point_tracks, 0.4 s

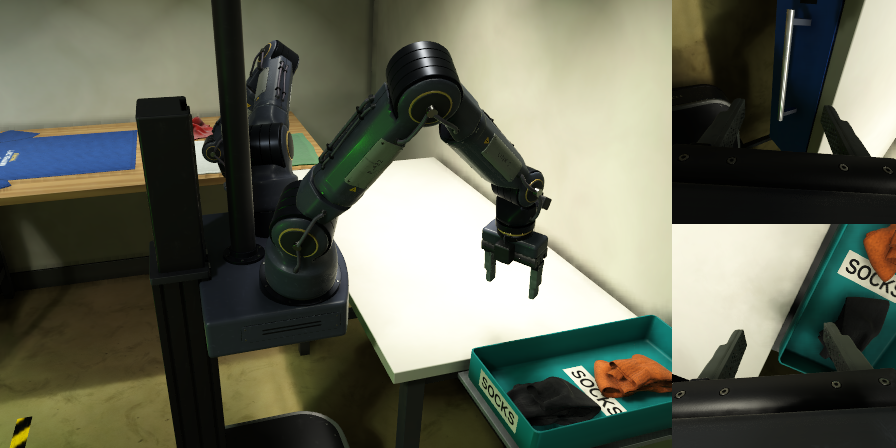R 342 115 1142, 12 83 54, 72 31 -63, 81. L -225 -62 1795, 57 70 43, 79 -61 -4, 80. Base. Camera 1568, 1 -90 -44
0: (513.6, 231.0, 1.077)
1: (487.9, 272.5, 1.174)
2: (534.8, 291.6, 1.111)
10: (236.6, 173.7, 1.743)
11: (274.4, 192.7, 1.792)
12: (248.9, 212.6, 1.797)
base: (0.000, 0.000, 0.000)

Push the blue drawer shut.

done
